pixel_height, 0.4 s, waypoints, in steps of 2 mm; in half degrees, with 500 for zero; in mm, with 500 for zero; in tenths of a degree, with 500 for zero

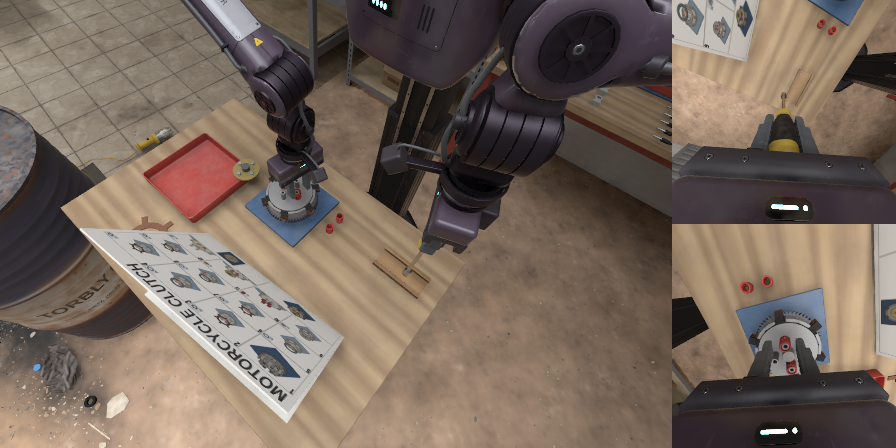R -62 588 409, 0 100 0, -76 0 -65, 33. L 159 397 197, 1 100 0, 35 0 93, 29. Base. Camera 1539, 4 88 47, 100 -4 0

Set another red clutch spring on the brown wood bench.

R295185476500482500500 L430235571500500500471 B500500500
